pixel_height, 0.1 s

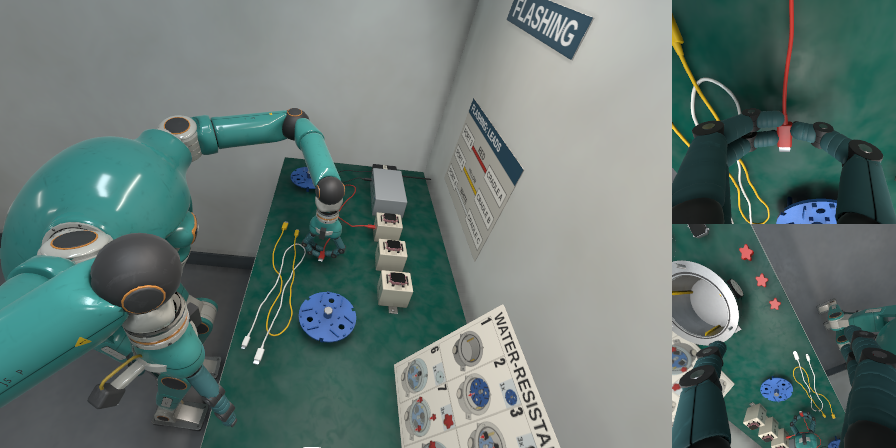R -155 491 207, -1 100 0, -89 0 46, 126, tips 0 -75 146, 12 74 147, -12 74 147. L 36 746 715, -1 100 0, 97 1 -24, 8, tips 0 15 129, 12 -8 129, -12 -12 130. Base. Camera 769, 7 65 75, 99 -10 0

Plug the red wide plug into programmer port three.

R184386277i500500500 L324244046500482500492t500488493i500508495m500511495 B500500500
